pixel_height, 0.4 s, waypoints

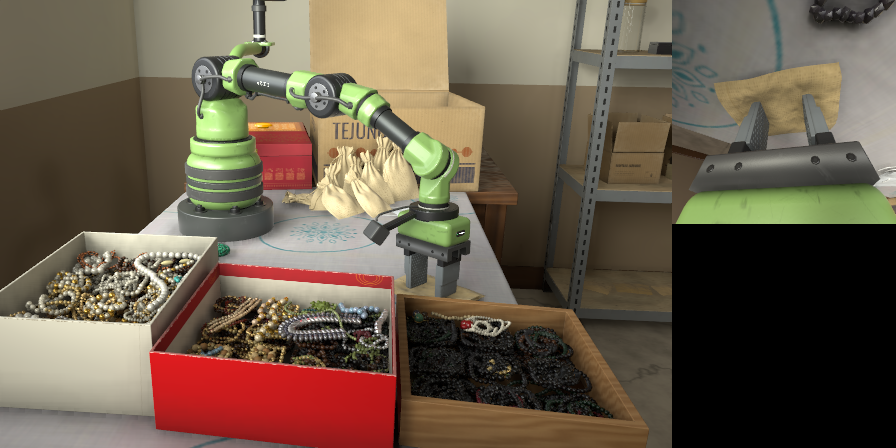R 144 368 860, 2 100 -2, -67 3 74, 44. Camera 383, 0 31 95, 100 -1 0

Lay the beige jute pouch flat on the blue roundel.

R426283011501500501501
